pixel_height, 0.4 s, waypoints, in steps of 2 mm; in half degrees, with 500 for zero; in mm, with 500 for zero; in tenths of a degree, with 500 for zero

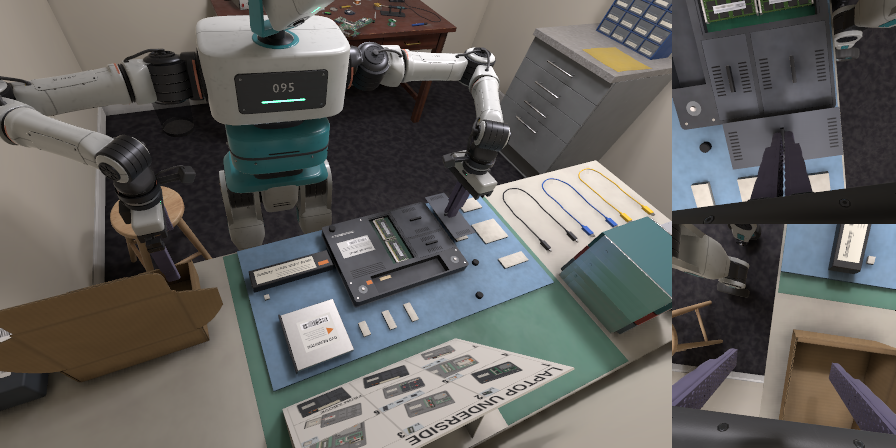R -309 654 430, 0 100 0, 37 0 -93, 128. L 393 694 635, 0 100 -1, -37 1 93, 4. Base. Camera 1631, 7 77 63, 100 -9 0

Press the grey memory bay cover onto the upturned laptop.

R168249488 L410220475501500500496 B500500500
